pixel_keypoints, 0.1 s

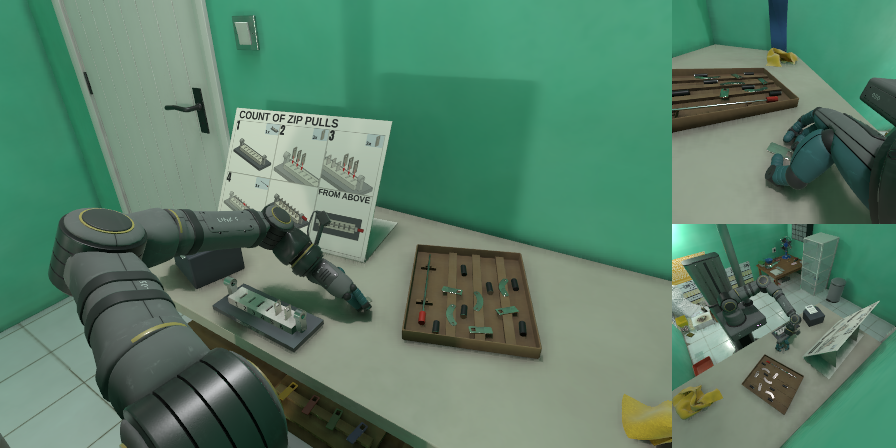R 50 142 784, 58 54 61, 45 41 -80, 12, tips 15 22 91, 14 57 91, 6 36 62. Base. Camera 507, -5 -87 -48

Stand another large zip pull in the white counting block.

R487571505520608507531625502t500500500i500500500m500500500
